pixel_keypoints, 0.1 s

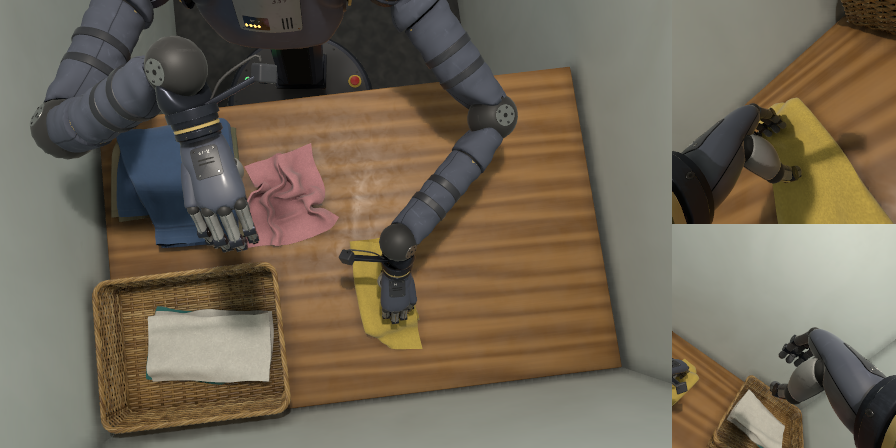R -128 -3 690, 14 56 82, 24 78 -57, 40, tips 15 19 124, 21 74 126, 4 74 126, -12 75 122, -27 76 109. L 115 161 1122, 0 11 99, -9 -99 11, 67, tips 15 -6 125, 21 -88 125, 4 -89 125, -12 -88 122, -27 -89 109. Base. Camera 1169, 0 -10 -100

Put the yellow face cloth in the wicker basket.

R382413500407474498413519502t500499500i500500500m500500500l501500500 L554606504547572504550633503t500502500i500499500m500500500r500498500l500498499 B500500500
